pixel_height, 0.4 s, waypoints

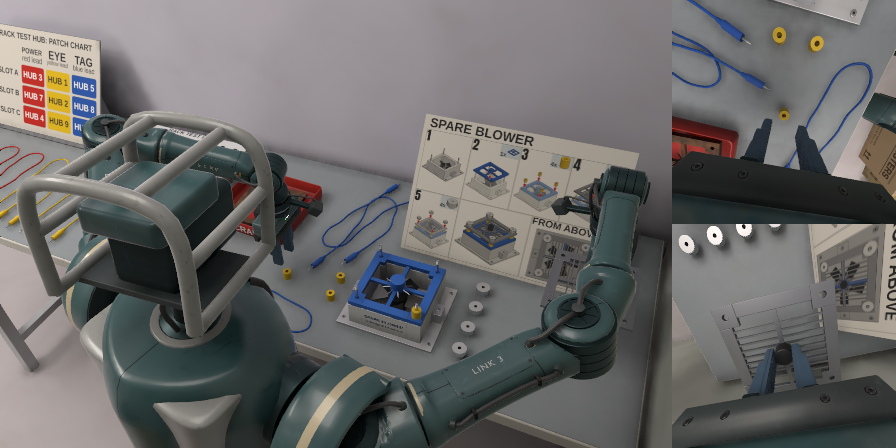R 398 823 746, 0 100 1, 43 -1 90, 22. L -175 893 930, 0 100 0, -44 0 -90, 34. Base. Camera 968, -5 66 75, 100 7 0

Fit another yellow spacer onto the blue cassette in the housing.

R593279145500500500491 L286271017500500500500 B500500500
